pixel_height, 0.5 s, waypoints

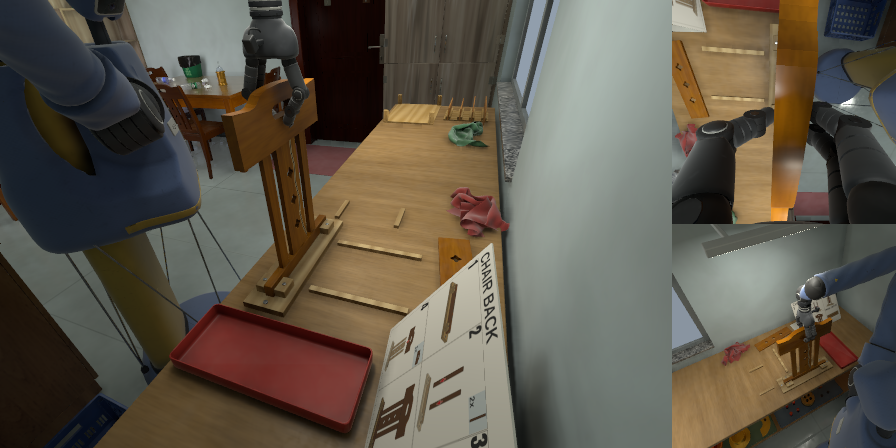R -133 184 708, -3 100 1, -93 -3 36, 21, tips 0 -22 177, 15 22 178, -15 22 178. Base. Camera 587, -3 55 83, 100 6 0

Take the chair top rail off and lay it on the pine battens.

R279119394500500500481t500525488i500481492m500481492 B500500500
